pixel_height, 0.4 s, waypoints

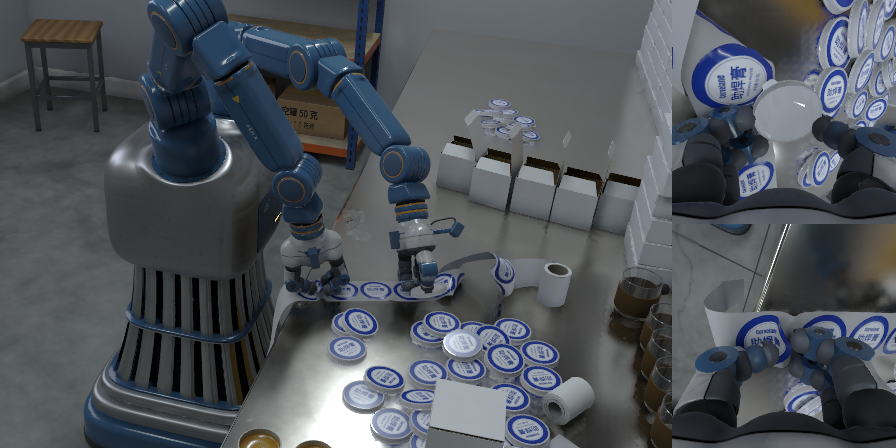R 21 786 1167, 21 98 3, 96 -22 15, 8, tips 0 -16 108, 16 15 109, -15 15 110. L 204 769 1163, 19 82 -55, 10 -57 -82, 44, tips 0 37 108, 16 -33 109, -17 -26 108. Camera 803, 3 49 87, 100 -6 0

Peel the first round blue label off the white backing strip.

R321288010498501513514t500488504i500502500m500502500 L421287026500500501485t500491497i500507498m502501500
